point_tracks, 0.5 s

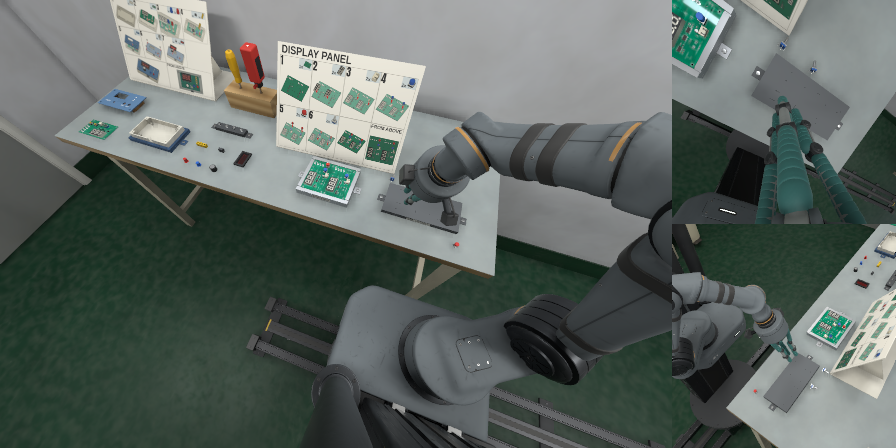R 200 -75 646, -1 12 99, 54 -84 11, 20. Base. Camera 635, 0 -47 -88
0: (427.6, 181.5, 0.527)
1: (406.4, 200.9, 0.644)
2: (414.1, 188.4, 0.648)
base: (0.000, 0.000, 0.000)

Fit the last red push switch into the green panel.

0: (480.6, 200.4, 0.520)
1: (449.1, 224.6, 0.628)
2: (463.4, 220.3, 0.632)
